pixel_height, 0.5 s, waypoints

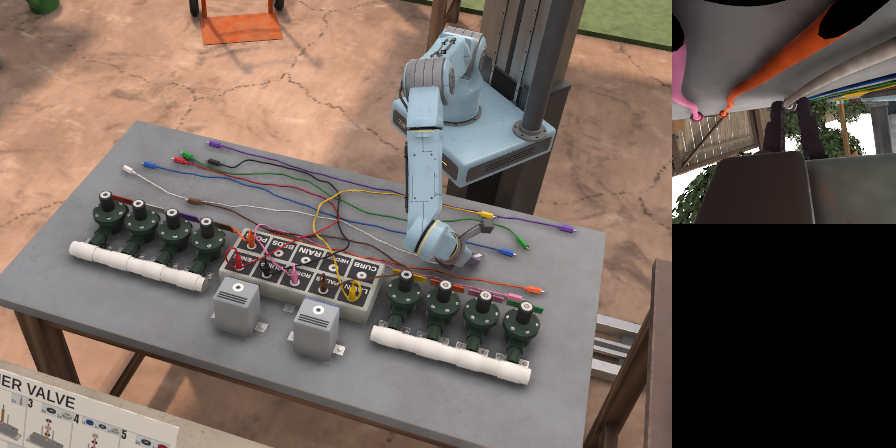R 350 1249 1191, 66 68 32, -44 0 90, 13. Base. Camera 1268, 2 69 72, 100 -3 0

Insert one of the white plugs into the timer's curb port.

R551262069495498503487
